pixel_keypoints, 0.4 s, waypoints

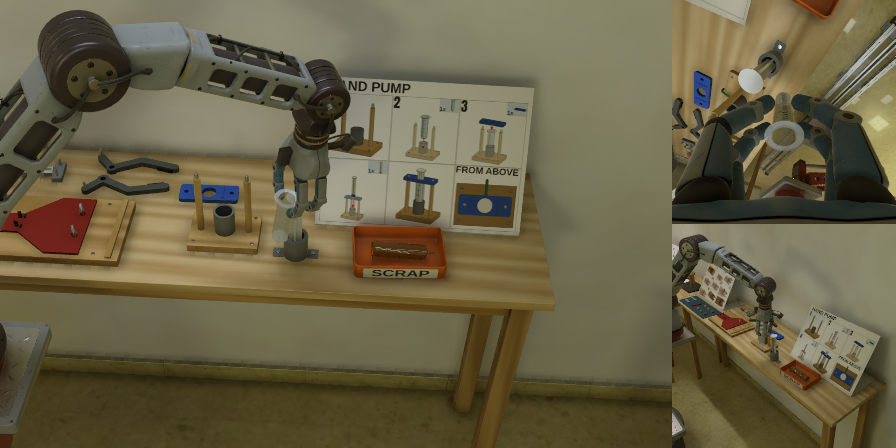R -72 -43 1568, -20 67 72, 45 71 -54, 17, tips 18 -17 146, 18 16 145, -18 21 146, -18 -22 147. Base. Camera 1228, 4 -73 -68

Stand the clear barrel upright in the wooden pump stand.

R443375503425445496441454508t500500499i500499500m500495498r500506498
